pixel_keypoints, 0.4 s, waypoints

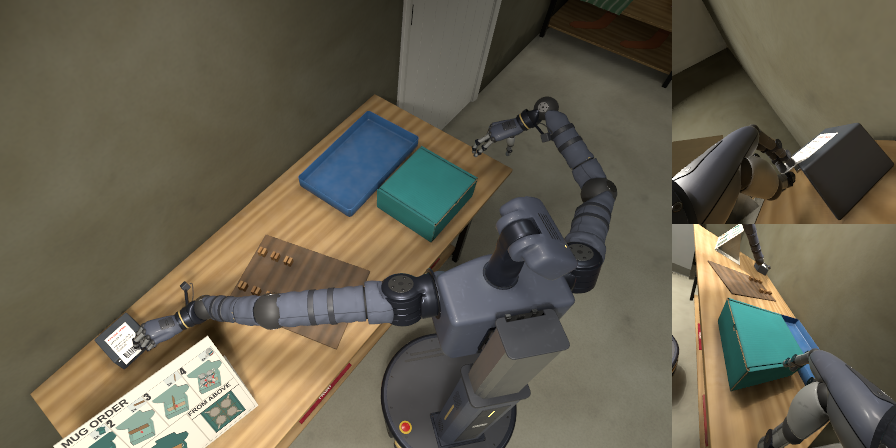R 535 -245 1645, -11 55 83, -99 -1 -13, 96, tips 15 -12 122, 24 104 125, 6 106 125, -10 40 66, -21 39 60. L -583 360 1441, -62 68 39, 62 12 77, 3, tips 15 -37 124, 24 -55 126, 7 -55 125, -10 -40 66, -21 -39 59. Base. Camera 1451, -6 -54 -84

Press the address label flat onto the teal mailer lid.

R668355500i500502500m501500500r500500499l500500500 L324637491307674489302674494t500494498i499508498m500507498r500500496l500499498 B500500500
